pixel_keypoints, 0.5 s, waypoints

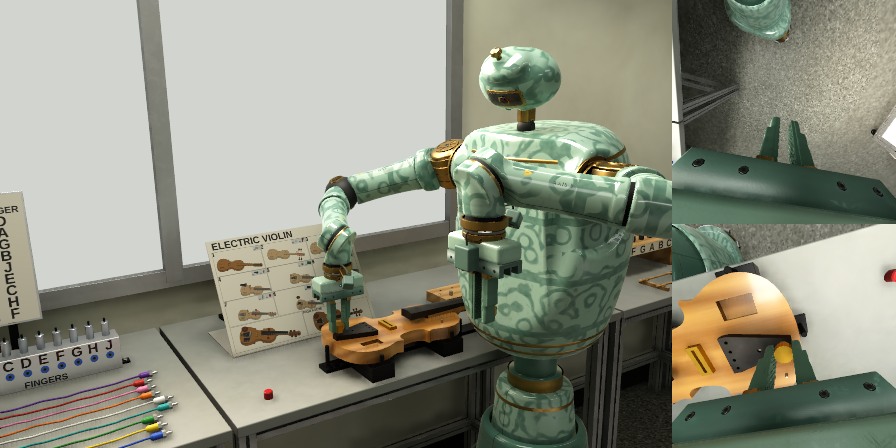R 7 237 1512, 2 97 24, -87 13 -47, 23. L 226 136 994, 4 97 23, 53 18 -83, 13. Base. Camera 684, -3 -97 -23

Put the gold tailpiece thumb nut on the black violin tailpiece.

R501578499506650492498649508 L646518500 B500500500
